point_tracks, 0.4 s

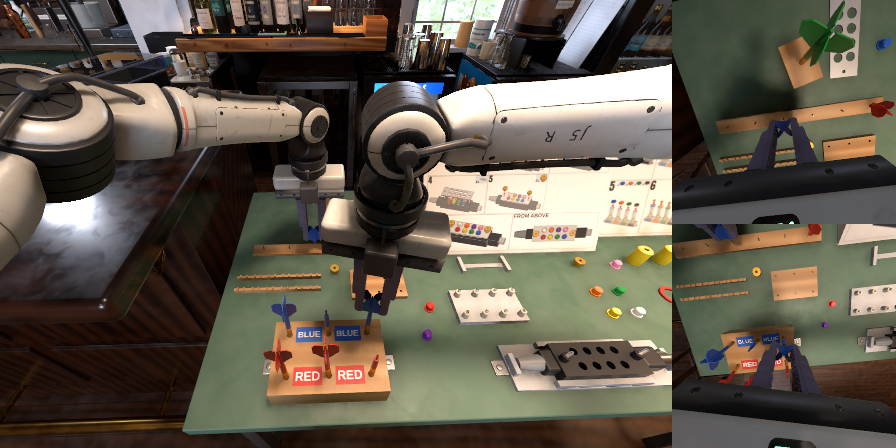R 52 113 398, 0 72 69, 98 15 -16, 24. L -50 21 618, 0 72 69, 100 -2 2, 24. Base. Camera 1351, 0 -72 -69
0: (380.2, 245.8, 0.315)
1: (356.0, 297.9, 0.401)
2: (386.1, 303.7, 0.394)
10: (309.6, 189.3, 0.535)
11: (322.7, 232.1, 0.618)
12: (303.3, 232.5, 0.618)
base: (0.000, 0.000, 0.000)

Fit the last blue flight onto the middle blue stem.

0: (377.9, 248.8, 0.319)
1: (363.5, 299.1, 0.406)
2: (375.1, 306.5, 0.397)
10: (309.3, 184.2, 0.527)
11: (317.3, 228.4, 0.610)
12: (308.1, 228.6, 0.610)
